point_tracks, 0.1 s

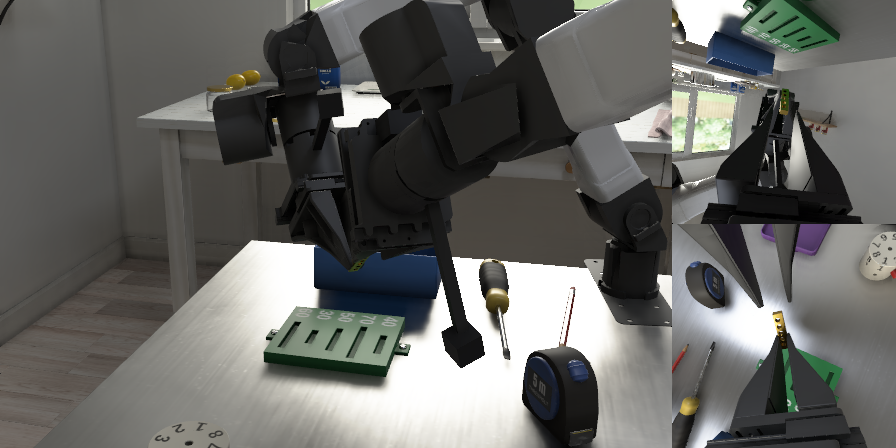R 16 30 716, 22 91 -35, -94 11 -31, 8. L 31 25 669, -28 18 94, -95 8 -30, 24. Camera 375, 0 -95 -32
0: (324.5, 142.3, 0.759)
1: (366.2, 253.4, 0.721)
2: (338.0, 257.0, 0.712)
10: (425.9, 226.7, 0.556)
11: (347.2, 253.8, 0.662)
12: (394.6, 249.3, 0.675)

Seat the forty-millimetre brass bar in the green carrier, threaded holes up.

0: (324.5, 142.4, 0.759)
1: (362.2, 254.0, 0.720)
2: (342.0, 256.5, 0.713)
10: (425.4, 227.3, 0.557)
11: (347.0, 254.6, 0.663)
12: (394.4, 250.1, 0.676)
